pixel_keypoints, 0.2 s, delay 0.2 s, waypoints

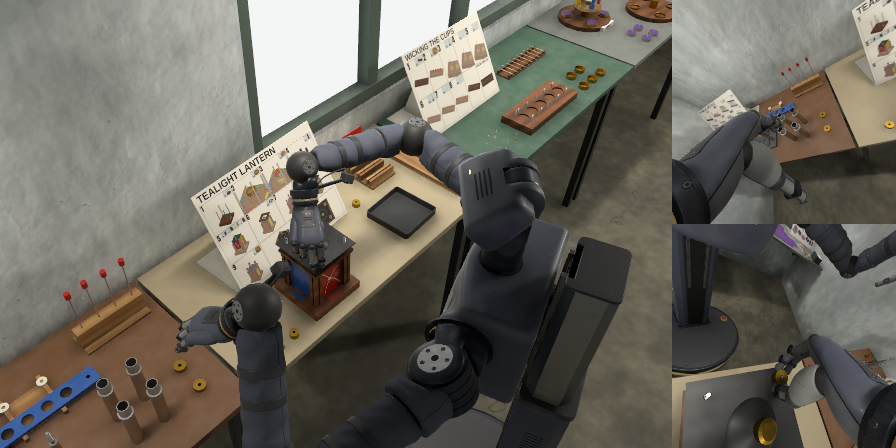R -48 83 1480, 0 72 70, 12 69 -71, 18, tips 16 29 125, 24 61 125, 7 63 126, -10 43 55, -22 42 51. L -203 221 1115, 0 71 70, 90 31 -32, 96, tips 15 12 123, 21 -106 124, 4 -106 125, -13 -107 122, -28 -104 102. Base. Camera 1287, 0 -71 -70

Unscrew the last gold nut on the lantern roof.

R477496500482541502474561499t500496500i500505500m500504500r500499500l500500500 L376622500 B500500500
